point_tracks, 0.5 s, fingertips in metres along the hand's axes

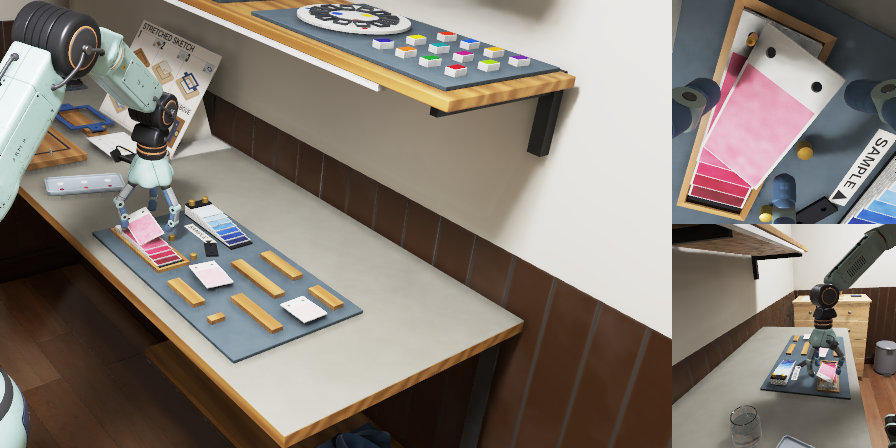R -396 -14 1687, -15 85 50, 83 -17 54, 86, tips 0 -52 147, 44 25 146, -44 25 147. Base. Camera 833, 10 -89 -44
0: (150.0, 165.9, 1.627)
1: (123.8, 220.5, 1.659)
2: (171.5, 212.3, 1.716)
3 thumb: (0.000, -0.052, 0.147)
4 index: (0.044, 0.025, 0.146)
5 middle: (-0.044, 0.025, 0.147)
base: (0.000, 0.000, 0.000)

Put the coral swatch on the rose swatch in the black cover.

0: (146.7, 161.9, 1.597)
1: (116.7, 213.1, 1.639)
2: (165.9, 205.1, 1.696)
4 index: (0.045, 0.026, 0.146)
5 middle: (-0.045, 0.025, 0.147)
